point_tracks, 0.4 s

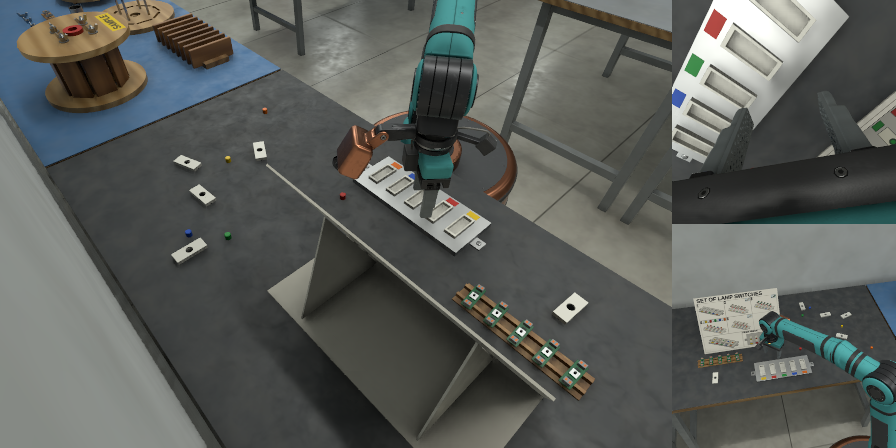R 161 -49 794, 1 67 74, 4 74 -67, 62. Base. Camera 636, -1 -67 -74
0: (431.8, 143.9, 0.706)
1: (417.9, 181.5, 0.822)
2: (425.8, 212.4, 0.767)
base: (0.000, 0.000, 0.000)

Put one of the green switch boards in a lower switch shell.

0: (460.4, 174.9, 0.654)
1: (449.3, 211.3, 0.769)
2: (442.7, 244.9, 0.716)
